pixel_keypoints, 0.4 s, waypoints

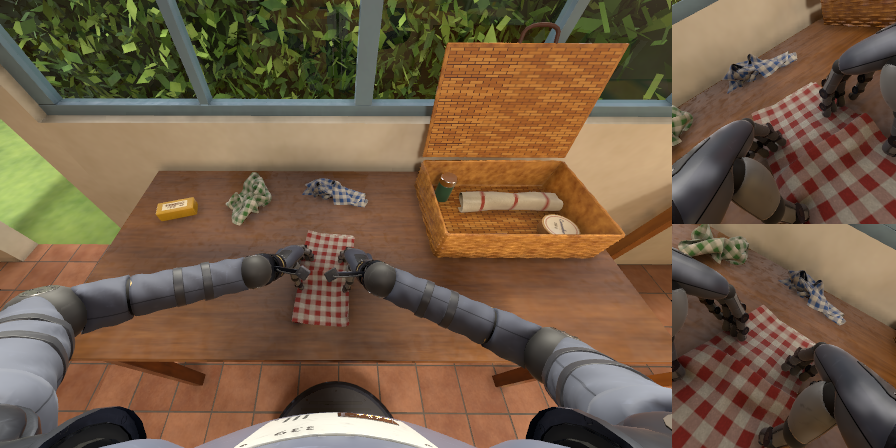R 23 146 747, -25 59 77, -8 -81 59, 77, tips 15 1 125, 21 92 126, 5 95 125, -12 92 121, -27 83 111. L -90 140 752, 25 62 75, -21 79 -58, 78, tips 15 -1 124, 21 -94 125, 4 -94 125, -12 -92 121, -28 -95 107. Base. Head 0 52. Camera 694, 0 -62 -79

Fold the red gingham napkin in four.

R520543504508594507506555498t500507500i500493500m499493500r499494500l499508498 L453537502465588507472551496t500492500i500508500m500508500r500509500l500508502 B500500500
